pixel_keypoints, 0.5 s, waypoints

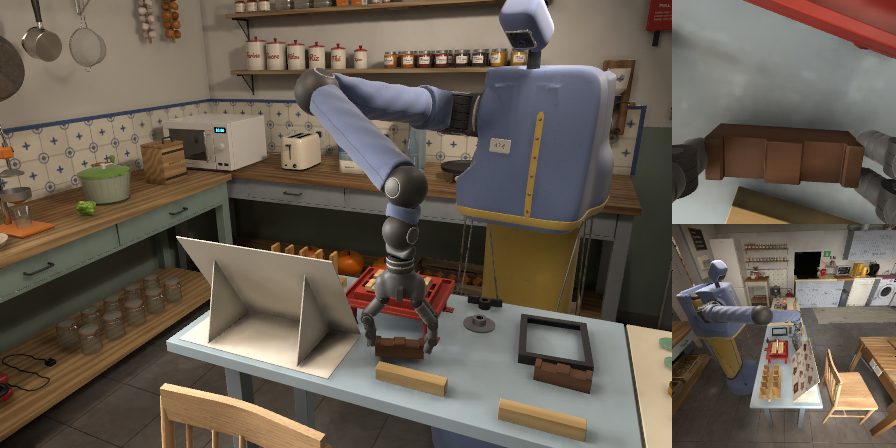R 146 265 1134, 4 95 32, 99 2 -16, 104, tips 0 -64 177, 15 62 178, -15 62 178. Base. Camera 1520, -3 -94 -33

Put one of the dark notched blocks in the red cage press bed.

R567532502545611479587597526t500522499i500482500m500481500 B500500500
